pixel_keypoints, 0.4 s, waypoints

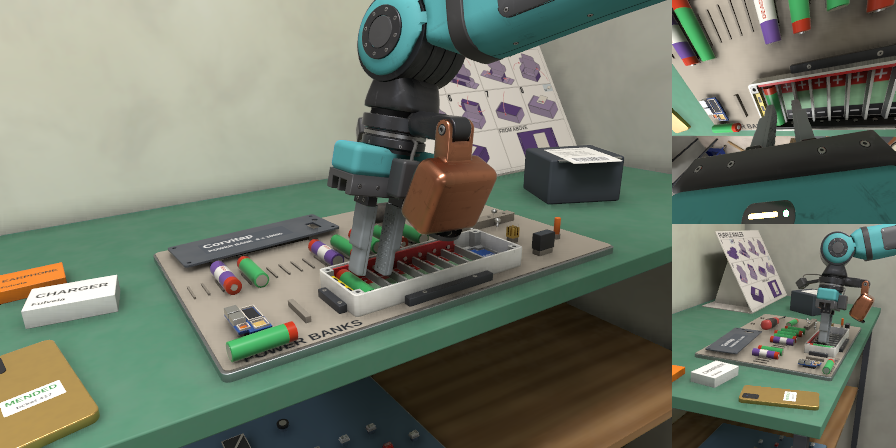R 38 40 543, -16 97 20, 86 4 50, 22. Camera 1106, -5 -95 -32

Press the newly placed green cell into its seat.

R555409510519575510552574509
